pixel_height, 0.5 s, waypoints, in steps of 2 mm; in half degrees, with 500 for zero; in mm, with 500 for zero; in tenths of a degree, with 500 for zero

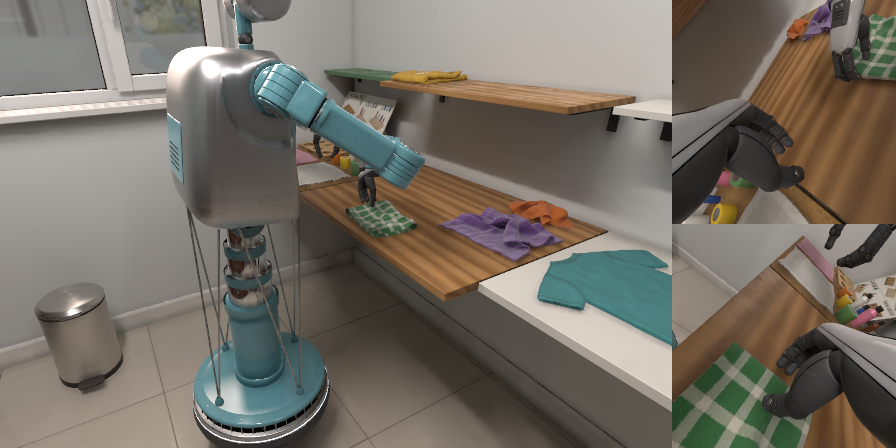R 95 510 1308, 2 100 -6, -36 6 93, 40, tips 15 20 124, 21 75 125, 4 75 126. L -42 404 1517, 0 100 0, -100 0 0, 29, tips 15 -25 124, 21 -68 126, 4 -69 125. Base. Camera 1328, -1 41 91, 100 2 0

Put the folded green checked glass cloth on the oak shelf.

R367206398500500500500t500500500i500500500m500500500 L326153462500501500501t500500500i500500500m500500500 B500500500
